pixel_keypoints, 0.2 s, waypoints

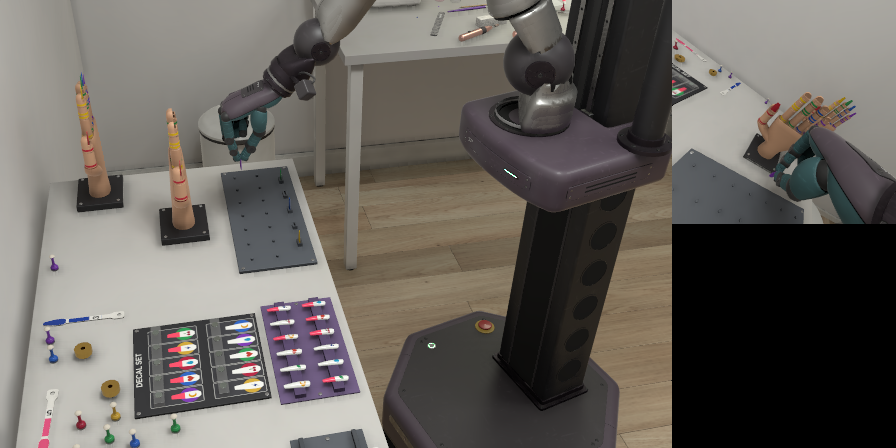R -167 -122 1398, -13 81 57, -98 -1 -21, 0, tips 15 40 124, 17 52 125, 7 45 62, -10 43 56, -22 41 51. Base. Camera 1629, 1 -81 -58

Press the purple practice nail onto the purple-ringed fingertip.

R382260485384357485372356486t502510496i501490496m500500500r500499500l501499500
